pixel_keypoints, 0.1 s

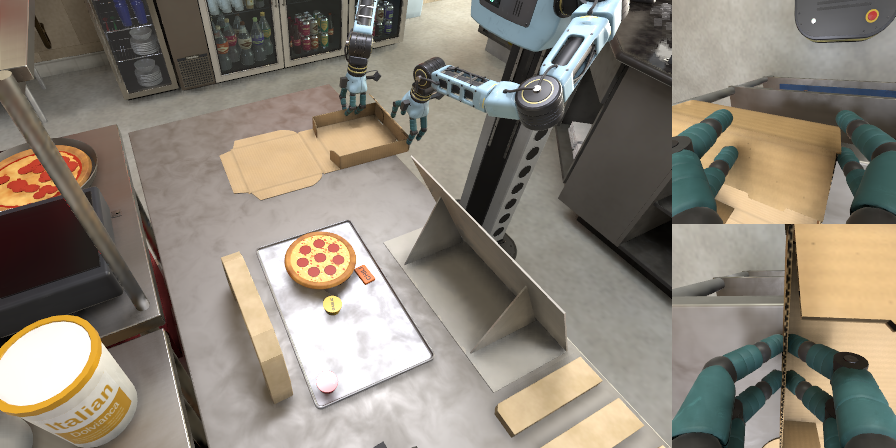R 51 -382 1404, -10 69 71, 43 68 -60, 0, tips 19 -5 130, 19 7 130, -19 5 130, -19 -7 131. L 219 -308 1302, -14 42 90, 40 85 -33, 87, tips 19 52 131, 19 -51 131, -19 -51 130, -19 57 130. Base. Camera 811, 0 -68 -73

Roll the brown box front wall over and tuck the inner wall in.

R515282495509330495511334495t500529479i500458462m500461464r500543461 L572312507572374498551337506t500500500i500500500m500499500r500483502 B500500500
